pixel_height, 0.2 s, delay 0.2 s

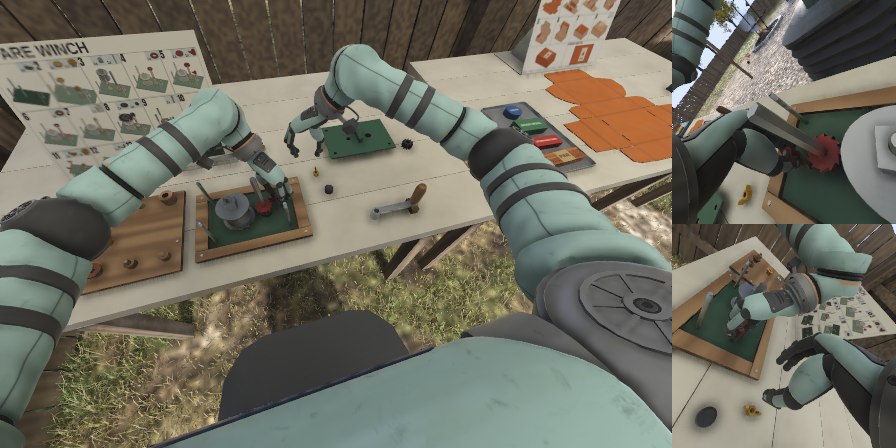R -57 383 417, 0 100 0, -100 0 6, 37, tips 12 14 104, 20 64 105, 5 64 105. L -127 448 333, 0 100 0, -91 0 42, 10, tips 12 -27 105, 20 -48 105, 5 -51 105. Base. Camera 499, 3 87 50, 100 -4 0

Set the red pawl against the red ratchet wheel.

R305151116500500500501t500500500i500500500m500500500 L277195051500490499490t503488497i500504498m500505498 B500500500
